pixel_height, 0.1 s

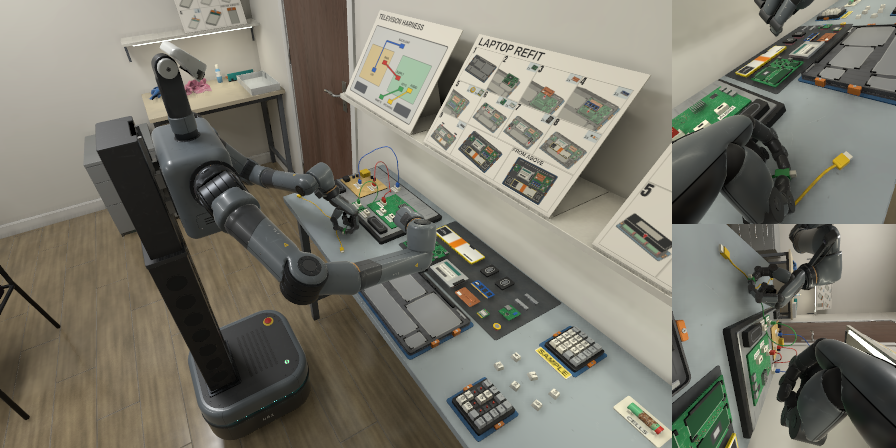R 203 761 942, 49 64 59, -65 -19 74, 0, tips 13 47 105, 24 46 107, 6 44 75, -13 40 67. L -18 858 1035, -14 94 -31, -99 -14 5, 0, tips 16 -35 107, 25 -54 109, 6 -44 65, -13 -41 57. Base. Camera 877, -4 62 78, 100 6 0

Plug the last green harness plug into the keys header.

R413224116t504495502i500504502m500500500r500500500 L339229024504515508501t502491496i499509494m500499499r500499499 B500500500
